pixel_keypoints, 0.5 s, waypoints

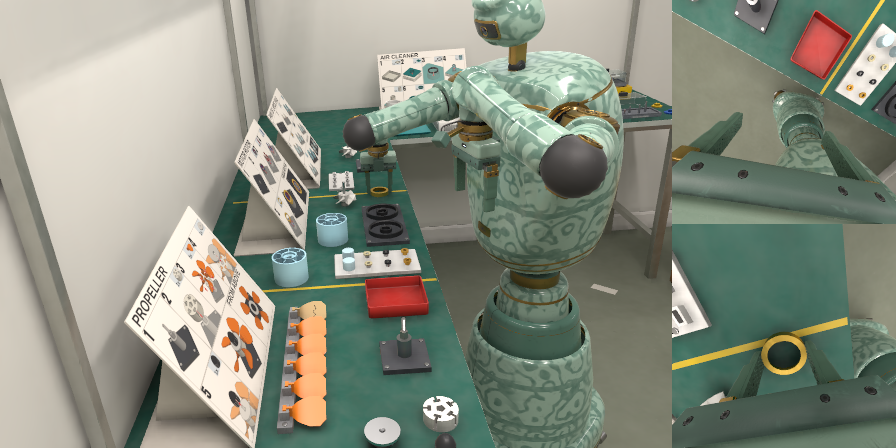R 140 -113 1872, 7 90 42, 100 -5 -6, 57. L 277 -59 1161, 7 90 42, -27 -39 88, 110. Base. Camera 716, -7 -90 -42

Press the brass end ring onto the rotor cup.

R539360510530413510551413510 L637369500 B500500500
